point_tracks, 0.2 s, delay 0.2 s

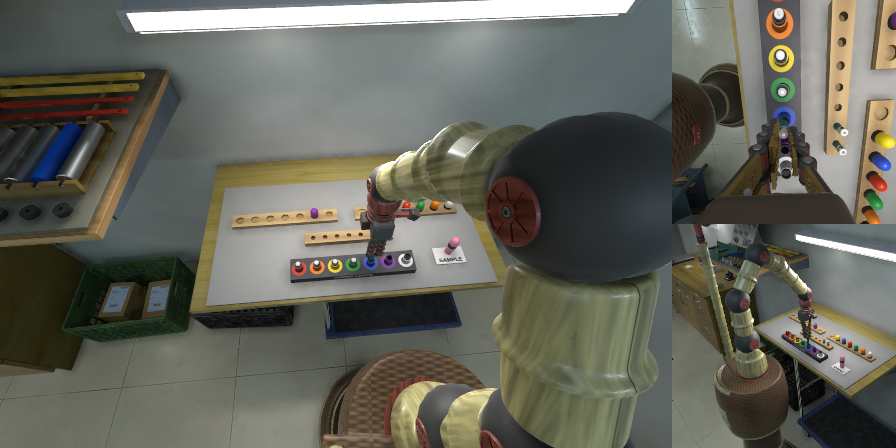R 108 70 831, 0 56 83, -9 -83 55, 11. Camera 861, 0 -55 -83
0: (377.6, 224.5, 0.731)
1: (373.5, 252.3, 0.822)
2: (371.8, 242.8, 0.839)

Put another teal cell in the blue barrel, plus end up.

0: (375.7, 232.0, 0.762)
1: (372.4, 259.9, 0.850)
2: (370.1, 247.0, 0.874)
